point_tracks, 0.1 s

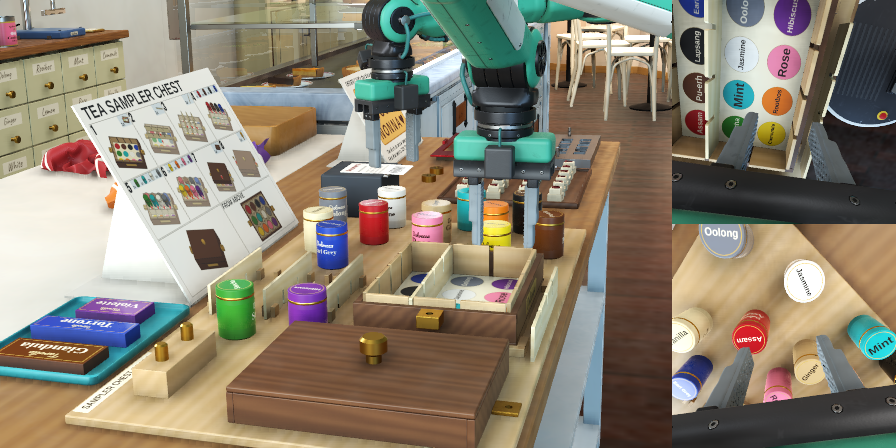R 89 -104 1590, 4 97 25, 83 -17 54, 61. L 198 13 1218, 3 97 26, 95 5 -31, 50. Base. Camera 451, -3 -97 -26
0: (391.3, 77.4, 1.560)
1: (371.6, 159.0, 1.568)
2: (413.7, 151.9, 1.612)
10: (503.8, 133.9, 1.186)
11: (532.0, 235.8, 1.207)
12: (473.2, 232.4, 1.228)
base: (0.000, 0.000, 0.000)

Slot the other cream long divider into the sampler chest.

0: (391.2, 77.4, 1.560)
1: (371.5, 158.9, 1.568)
2: (413.6, 151.8, 1.612)
10: (535.3, 137.6, 1.169)
11: (564.0, 240.9, 1.189)
12: (503.7, 237.7, 1.210)
